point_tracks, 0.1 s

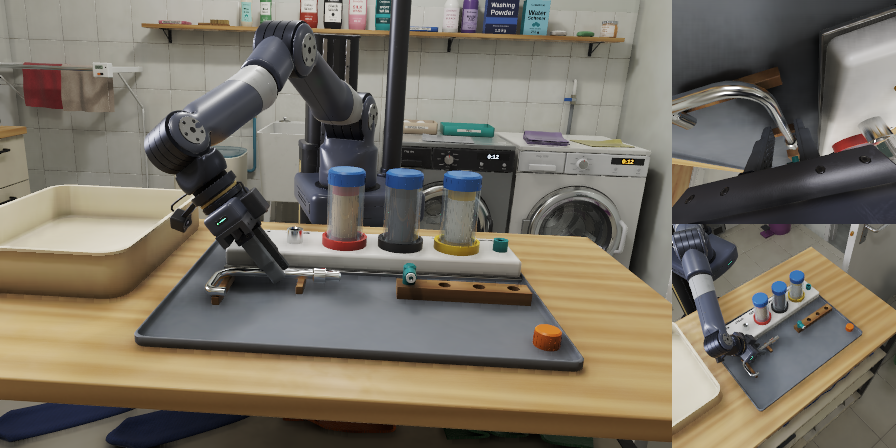R -85 64 797, 59 78 20, 4 -28 96, 29. Camera 318, 3 -96 -28
0: (224.2, 201.6, 0.773)
1: (273.8, 273.5, 0.774)
2: (278.7, 261.4, 0.821)

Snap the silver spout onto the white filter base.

0: (224.7, 207.1, 0.776)
1: (273.9, 278.8, 0.777)
2: (278.9, 266.4, 0.824)
